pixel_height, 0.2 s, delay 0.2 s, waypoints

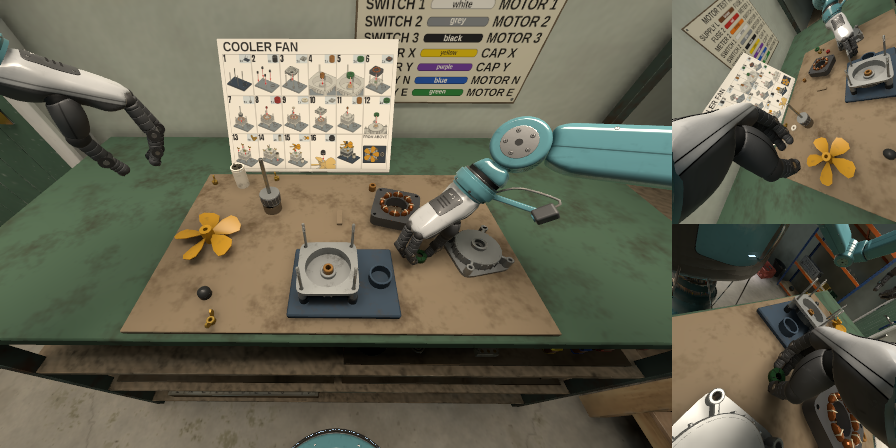R 158 376 265, 1 100 0, -97 1 -25, 19, tips 16 30 124, 24 64 125, 7 64 125. L -284 198 300, 0 100 0, -71 0 -70, 24, tips 15 -27 124, 24 -66 125, 6 -67 125. Base. Head 0 48. Camera 400, 0 74 67, 100 0 0

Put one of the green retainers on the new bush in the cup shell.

R420239064500500500486t501513496i499495498m500493497 L136159201500500500500t500500500i500500500m500500500 B500499500 E503500
